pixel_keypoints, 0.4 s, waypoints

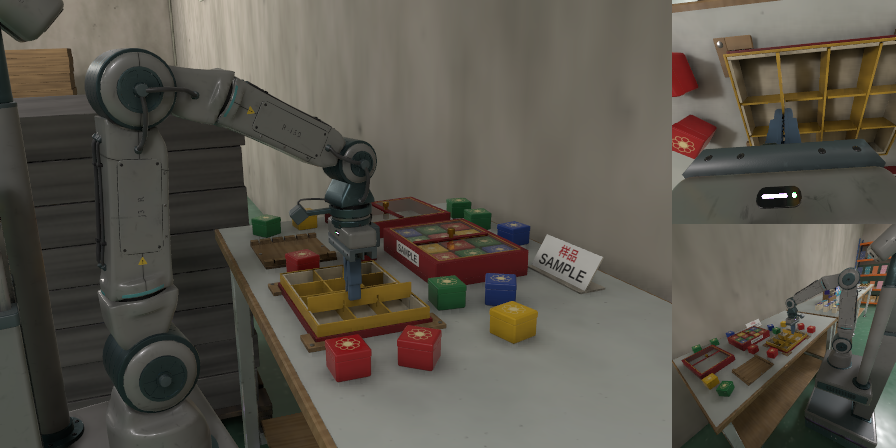R 29 114 1064, 4 96 28, -31 -25 92, 2. Base. Camera 453, -3 -96 -27

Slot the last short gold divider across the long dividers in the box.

R514518506518621508515615504 B500500500
